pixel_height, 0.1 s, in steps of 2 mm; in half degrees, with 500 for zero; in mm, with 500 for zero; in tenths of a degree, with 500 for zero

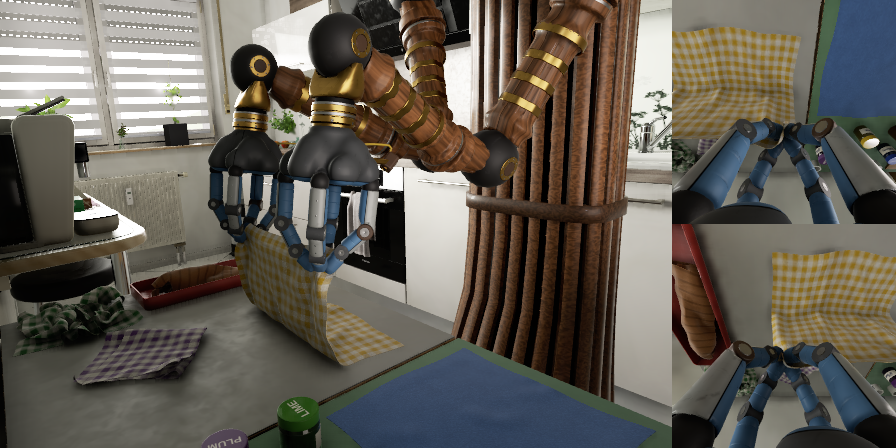R -174 184 788, -14 98 -10, -14 -12 -98, 7, tips 0 -14 177, 12 0 175, -1 12 176, -9 0 173. L -31 184 596, -14 98 -10, 98 13 -16, 5, tips 0 12 176, 12 -1 176, -2 -12 175, -9 0 173. Base. Camera 1100, -1 22 98, 100 5 0

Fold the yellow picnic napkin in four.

R243233458500500500493t500507496i490500494m501490493r507500496 L320261458500500500495t500493496i488500493m502510493r506500496 B500500500
